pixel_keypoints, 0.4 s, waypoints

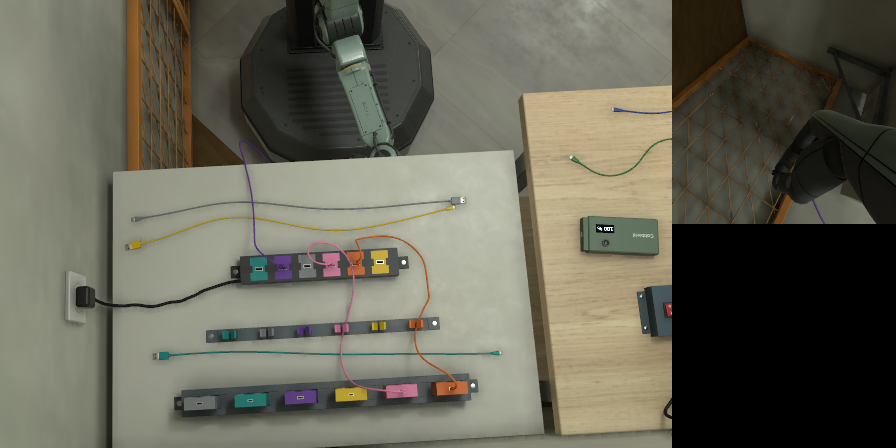R -131 -112 1749, -86 -38 35, -43 90 -8, 0, tips 19 44 148, 22 62 150, 8 54 75, -14 52 68. Base. Camera 2269, 0 -20 -98

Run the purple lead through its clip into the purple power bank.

R502443505458415502454432501t502513496i503486494m500499501r500499500 B500500500
